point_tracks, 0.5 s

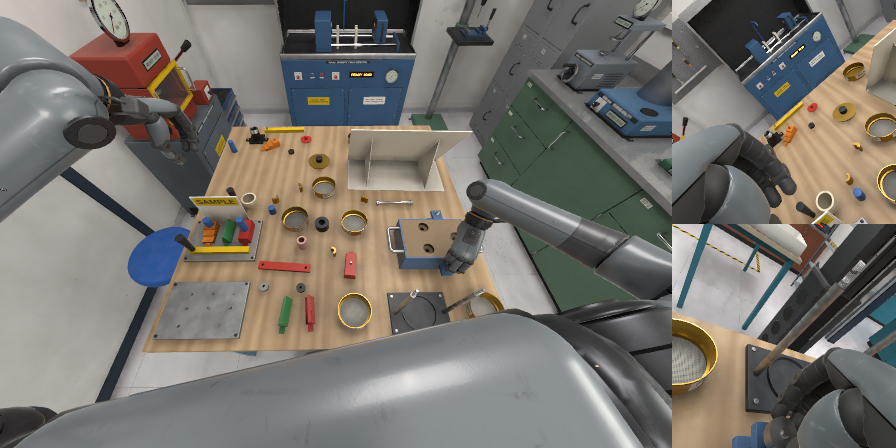R 361 116 676, -1 54 84, -50 72 -48, 22, tips 16 27 123, 25 66 124, 6 65 124, -13 40 65. L -309 -147 458, 0 54 84, -6 84 -54, 26, tips 16 -25 124, 25 -68 124, 6 -68 125, -13 -40 67. Base. Head -11 57. Camera 1588, 0 -55 -84
0: (475.7, 242.5, 0.576)
1: (456.1, 255.8, 0.686)
2: (452.7, 267.0, 0.666)
3: (0.016, 0.027, 0.123)
4: (0.025, 0.066, 0.124)
5: (0.006, 0.065, 0.124)
6: (-0.013, 0.040, 0.065)
10: (141.3, 90.2, 0.357)
11: (179.0, 159.0, 0.446)
12: (188.6, 143.9, 0.471)
13: (0.016, -0.025, 0.124)
14: (0.025, -0.068, 0.124)
15: (0.006, -0.068, 0.125)
16: (-0.013, -0.040, 0.067)
base: (0.000, 0.000, 0.000)
head: (-0.197, 0.990)

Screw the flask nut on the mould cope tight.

0: (476.1, 242.5, 0.575)
1: (458.9, 260.9, 0.676)
2: (450.3, 261.3, 0.675)
3: (0.018, 0.040, 0.120)
4: (0.025, 0.061, 0.123)
5: (0.006, 0.059, 0.122)
6: (-0.013, 0.040, 0.061)
10: (141.1, 90.0, 0.357)
11: (178.9, 158.9, 0.445)
12: (188.6, 143.8, 0.470)
13: (0.017, -0.025, 0.124)
head: (-0.195, 0.989)
